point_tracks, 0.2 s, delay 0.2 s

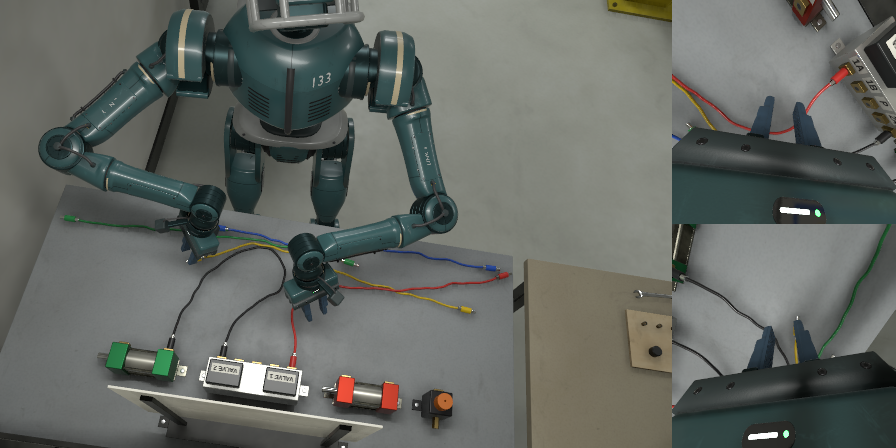R -344 69 1311, -39 54 75, -50 -80 31, 27. L -46 201 1275, 7 69 72, -87 39 -29, 27. Base. Camera 1343, 10 -42 -90
0: (199.1, 225.2, 1.221)
1: (192.9, 260.8, 1.304)
2: (184.4, 244.2, 1.319)
10: (309.3, 278.2, 1.189)
11: (305.5, 315.4, 1.269)
12: (323.9, 306.4, 1.282)
base: (0.000, 0.000, 0.000)

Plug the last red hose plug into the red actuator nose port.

0: (212.5, 224.8, 1.258)
1: (202.4, 257.0, 1.343)
2: (198.4, 239.4, 1.360)
10: (351.4, 271.0, 1.206)
11: (351.2, 307.0, 1.289)
12: (365.1, 293.5, 1.306)
